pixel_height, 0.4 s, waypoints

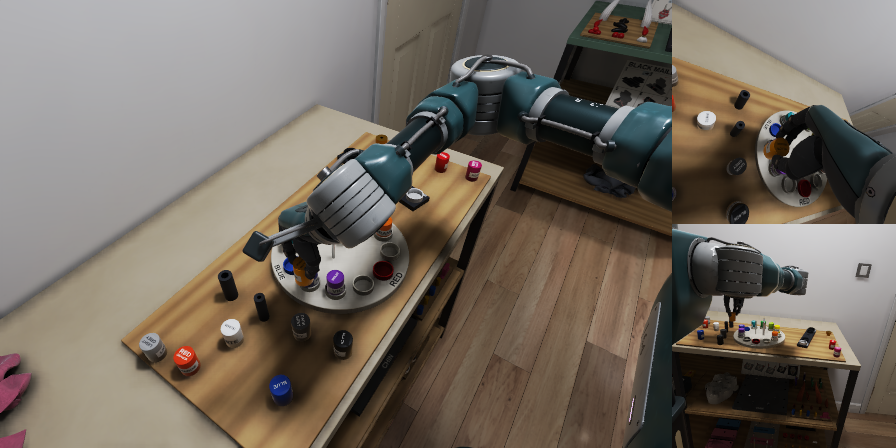R -56 471 388, -1 100 0, -52 0 86, 22, tips 15 27 124, 24 65 126, 5 64 125, -10 43 56, -22 42 51. Base. Camera 609, -1 71 71, 100 1 0

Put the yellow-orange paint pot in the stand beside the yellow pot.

R347189176499544500485t504526491i498485495m500487495r500500500l501499500 B500500500
